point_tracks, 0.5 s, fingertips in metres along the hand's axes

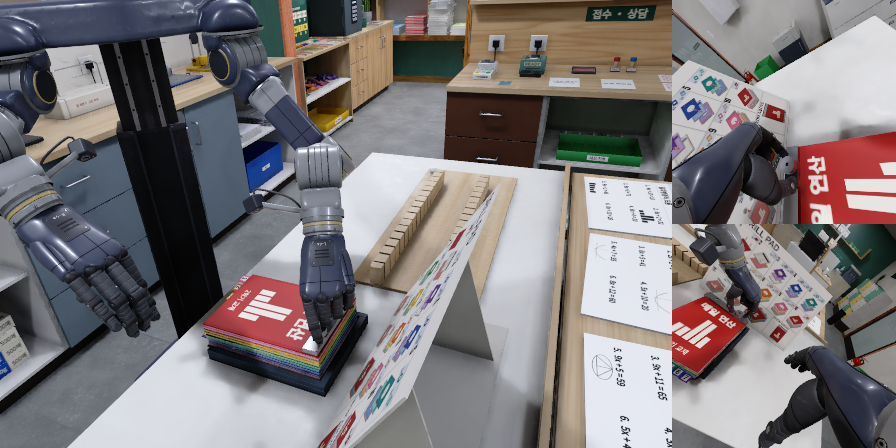R -281 102 598, 6 88 48, 90 15 -40, 96, tips 15 -12 123, 21 106 124, 4 106 125, -13 107 122, -28 104 102. L -25 153 710, 6 87 49, -2 -49 87, 17, tips 15 -25 124, 16 -69 126, 7 -45 63, -10 -43 56, -22 -42 51. Base. Camera 562, -6 -87 -48
0: (83.4, 220.6, 0.540)
1: (82.3, 293.8, 0.621)
2: (147.5, 314.2, 0.574)
3 thumb: (0.015, -0.012, 0.123)
4 index: (0.021, 0.106, 0.124)
5 middle: (0.004, 0.106, 0.125)
6 ring: (-0.013, 0.107, 0.122)
7 little: (-0.028, 0.104, 0.102)
10: (311.5, 257.7, 0.652)
11: (318.7, 316.2, 0.726)
12: (318.4, 332.7, 0.694)
13 thumb: (0.015, -0.025, 0.124)
14 index: (0.016, -0.069, 0.126)
15 middle: (0.007, -0.045, 0.063)
16 ring: (-0.010, -0.043, 0.056)
17 little: (-0.022, -0.042, 0.051)
base: (0.000, 0.000, 0.000)

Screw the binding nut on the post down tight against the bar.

0: (83.1, 220.7, 0.540)
1: (81.9, 294.0, 0.621)
2: (147.1, 314.4, 0.574)
10: (311.8, 257.9, 0.651)
11: (307.9, 321.0, 0.718)
12: (329.1, 328.2, 0.701)
13 thumb: (0.015, -0.026, 0.124)
14 index: (0.015, -0.069, 0.125)
15 middle: (0.007, -0.044, 0.068)
16 ring: (-0.010, -0.041, 0.060)
17 little: (-0.021, -0.039, 0.054)
